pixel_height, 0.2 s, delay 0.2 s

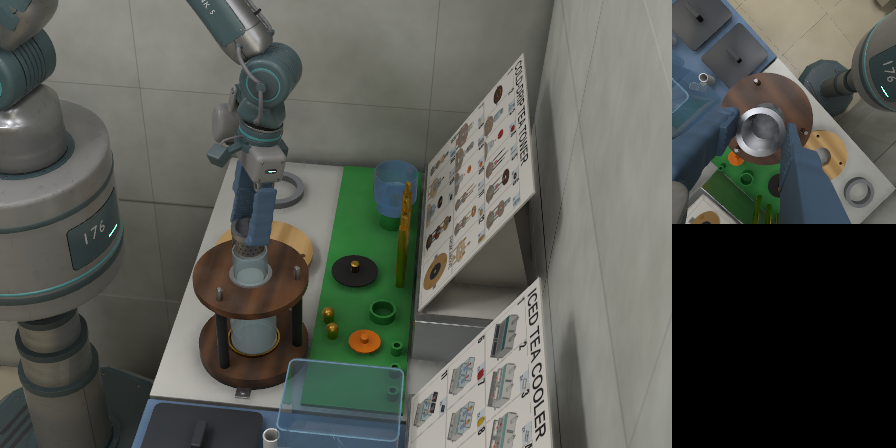R -127 949 1193, -20 98 -8, -40 -1 92, 54. Base. Camera 1213, 1 63 78, 100 -2 0

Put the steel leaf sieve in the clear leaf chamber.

R242228242500500500494 B500500500
